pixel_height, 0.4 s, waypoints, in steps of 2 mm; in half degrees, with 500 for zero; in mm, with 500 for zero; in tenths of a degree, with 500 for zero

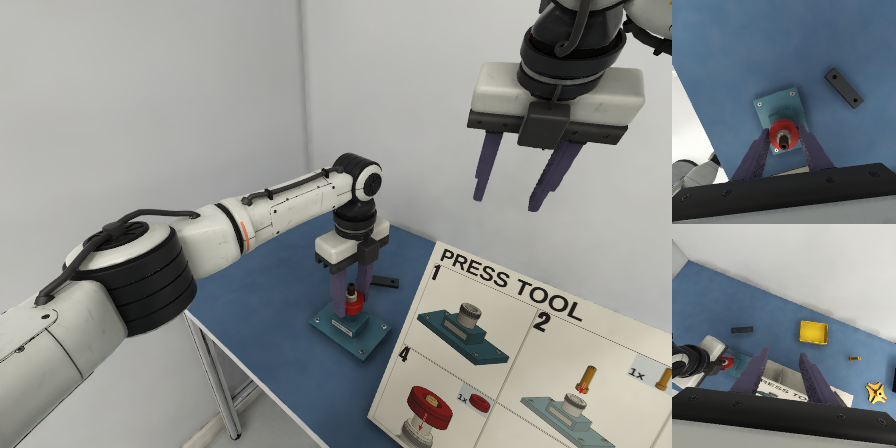R 225 193 371, 18 90 39, 91 0 -43, 55. L 29 455 431, 0 100 0, 76 0 65, 49. Base. Camera 1392, 0 54 84, 100 0 0

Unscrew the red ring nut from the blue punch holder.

R507193600 L350300469500400500490 B500500500
